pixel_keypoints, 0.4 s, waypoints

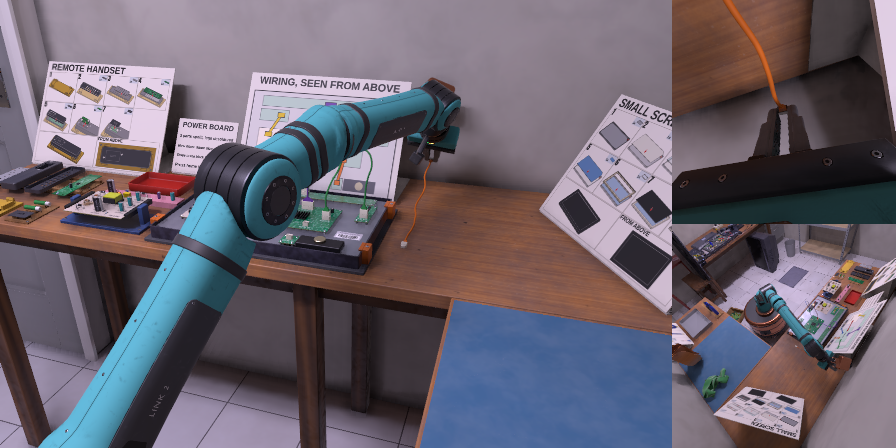R 235 -167 1376, 12 36 93, -95 -23 22, 11. Base. Camera 1347, -1 -90 -44

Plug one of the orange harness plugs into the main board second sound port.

R588309383592363389583360388 B500500500
